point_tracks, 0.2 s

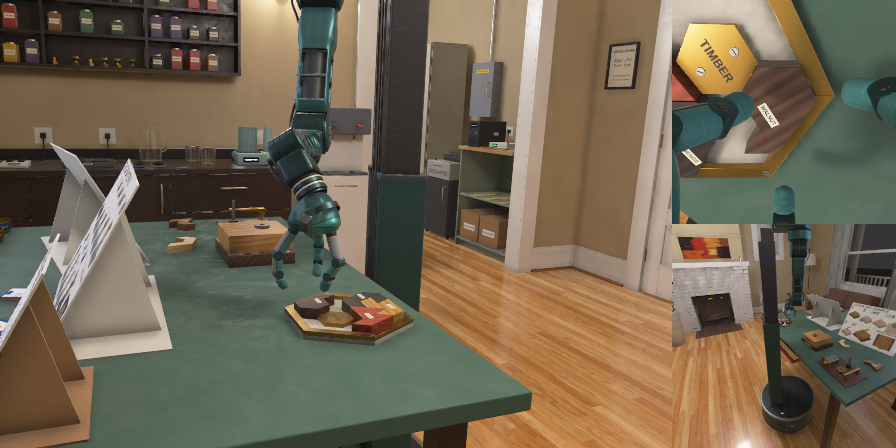R -46 102 1061, -7 98 17, -79 -16 59, 86, tips 0 -32 153, 44 26 153, -62 36 152. Base. Camera 386, 3 -98 -20
0: (313.9, 214.3, 1.040)
1: (332.6, 285.0, 1.029)
2: (288.4, 272.5, 1.092)
3: (0.000, -0.032, 0.153)
4: (0.044, 0.026, 0.153)
5: (-0.062, 0.036, 0.152)
base: (0.000, 0.000, 0.000)

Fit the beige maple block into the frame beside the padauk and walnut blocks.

0: (296.3, 212.5, 1.058)
1: (307.9, 283.3, 1.049)
2: (263.5, 267.3, 1.103)
3: (0.000, -0.031, 0.153)
4: (0.044, 0.025, 0.153)
5: (-0.062, 0.035, 0.152)
base: (0.000, 0.000, 0.001)
